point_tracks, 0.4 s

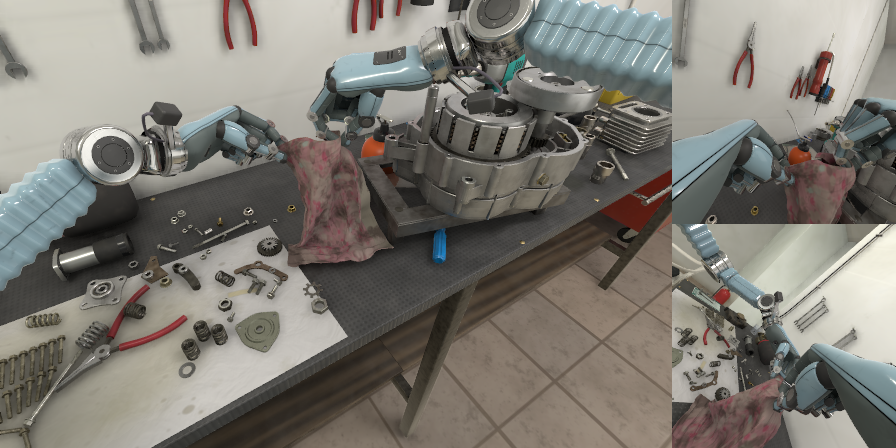R 0 -132 516, -15 60 79, -98 -19 -4, 0, tips 16 75 126, 19 89 126, 7 69 67, -9 64 58, -22 62 51. L -91 -118 559, 83 45 34, -10 71 -70, 0, tips 16 -78 126, 19 -90 127, 7 -72 69, -10 -65 58, -22 -63 51. Head -19 41. Camera 1358, 0 -75 -66
0: (349.1, 56.4, 0.421)
1: (341.3, 136.2, 0.516)
2: (328.1, 133.5, 0.515)
3: (0.016, 0.075, 0.126)
4: (0.019, 0.089, 0.126)
5: (0.007, 0.069, 0.067)
6: (-0.009, 0.064, 0.058)
7: (-0.022, 0.062, 0.051)
10: (208.7, 108.3, 0.518)
11: (277.8, 153.6, 0.552)
12: (280.4, 146.6, 0.566)
13: (0.016, -0.078, 0.126)
14: (0.019, -0.090, 0.127)
15: (0.007, -0.072, 0.069)
16: (-0.010, -0.065, 0.058)
17: (-0.022, -0.063, 0.051)
head: (-0.325, 0.721)

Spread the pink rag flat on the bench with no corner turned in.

0: (356.0, 54.2, 0.425)
1: (345.3, 136.1, 0.516)
2: (333.2, 131.2, 0.518)
3: (0.018, 0.092, 0.118)
4: (0.023, 0.070, 0.118)
6: (-0.010, 0.065, 0.057)
7: (-0.021, 0.062, 0.051)
10: (198.3, 102.7, 0.485)
11: (272.3, 149.7, 0.531)
12: (273.9, 142.4, 0.545)
13: (0.018, -0.094, 0.119)
14: (0.022, -0.072, 0.119)
15: (0.008, -0.071, 0.068)
17: (-0.021, -0.062, 0.051)
